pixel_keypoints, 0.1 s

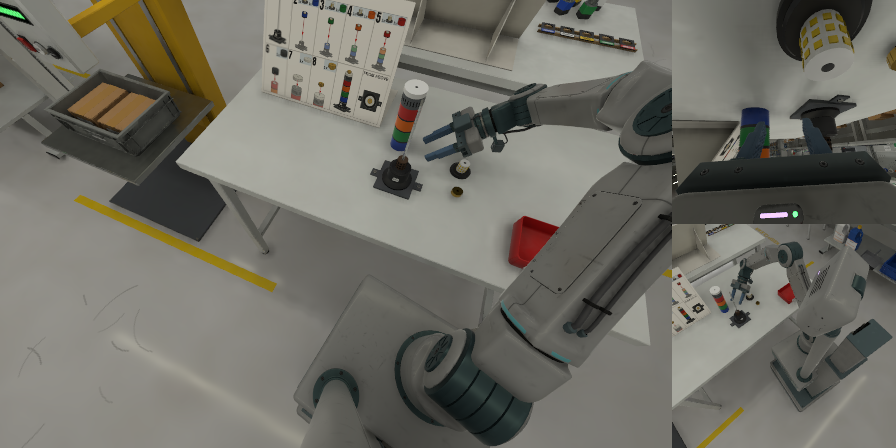R 251 -205 702, -77 24 60, -7 89 -44, 52. Base. Head 33 63. Camera 1363, 0 -46 -89

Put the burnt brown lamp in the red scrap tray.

R642368442590383449593416446 B500500500
